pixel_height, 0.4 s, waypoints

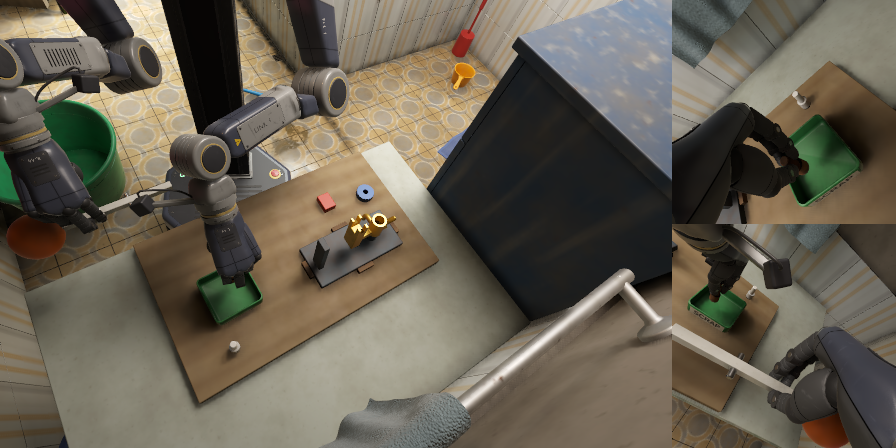R -313 580 286, 0 100 0, 53 0 -85, 7, tips 16 33 125, 25 54 126, 7 55 126, -10 43 56, -22 42 51. L -97 680 234, 0 100 0, -44 0 90, 3, tips 15 -36 124, 24 -53 125, 7 -54 126, -11 -43 56, -22 -42 50. Base. Camera 783, 13 88 45, 99 -15 0

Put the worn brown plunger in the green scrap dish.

R091214203500500500493t502518494i497490496m499492496r500500500l501499501 L229274092500500500497t500488496i498507498m499506497r500500500l500500500 B500500500
